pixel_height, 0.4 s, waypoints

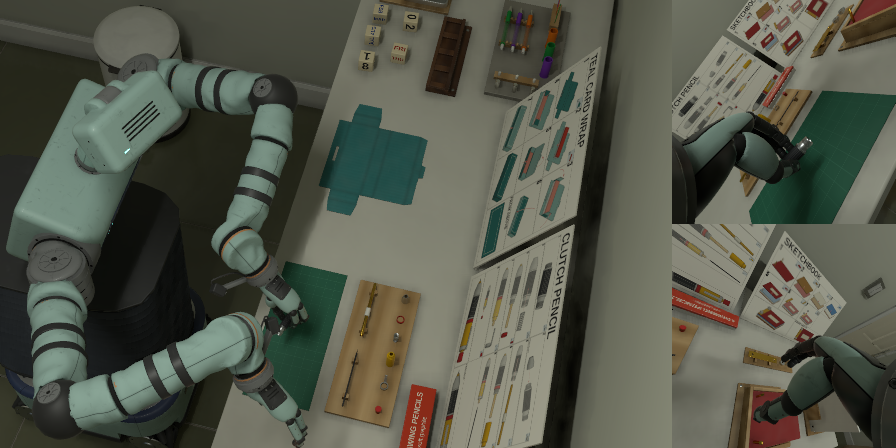R -51 1585 618, 0 100 0, 68 0 -74, 68, tips 13 -1 105, 18 79 106, 3 80 105. L -52 1711 869, 7 100 -1, -85 7 52, 10, tips 13 -27 104, 18 -49 105, 4 -49 105. Base. Camera 1777, 2 84 54, 100 -2 0

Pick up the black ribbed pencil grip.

R300400182500491500466t500520500i500482500m500481500 L290300083500553474490t501482493i499511496m501507497 B500500500
